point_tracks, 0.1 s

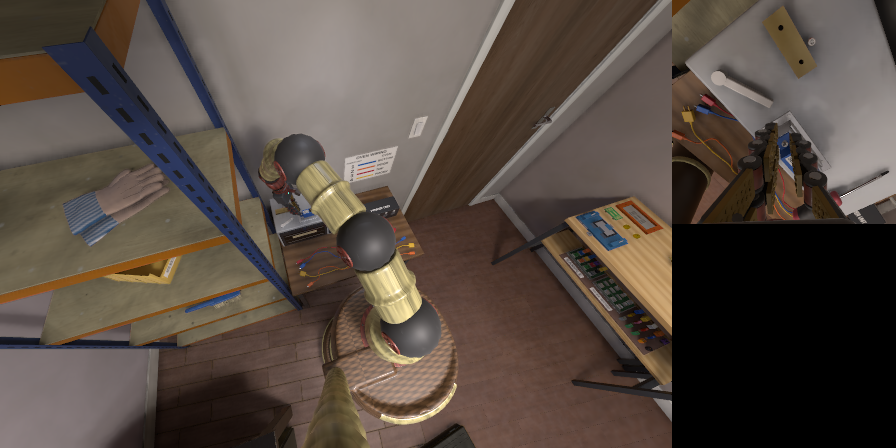R -193 -67 1102, 23 47 85, 23 -88 42, 12. Base. Camera 1002, 1 -48 -88
0: (285.4, 195.2, 1.000)
1: (294.6, 212.2, 1.095)
2: (296.6, 206.5, 1.109)
base: (0.000, 0.000, 0.000)

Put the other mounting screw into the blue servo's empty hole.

0: (283.8, 188.2, 0.988)
1: (290.1, 207.2, 1.082)
2: (294.4, 201.2, 1.097)
